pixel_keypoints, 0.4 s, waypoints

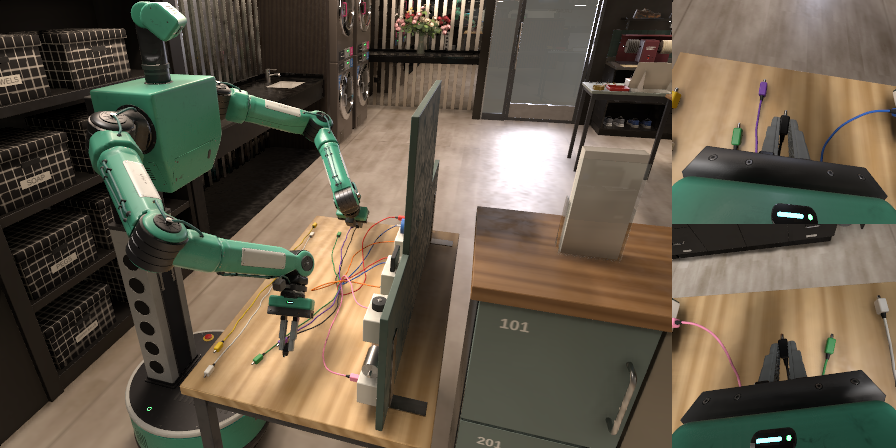R -124 305 1121, -10 97 -22, -99 -7 15, 13. L 84 0 1728, 24 40 88, 94 14 -31, 13. Base. Camera 1649, -1 -89 -45

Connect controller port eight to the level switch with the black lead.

R459576517465645520458646514 L511452463524475463519474462 B500501500
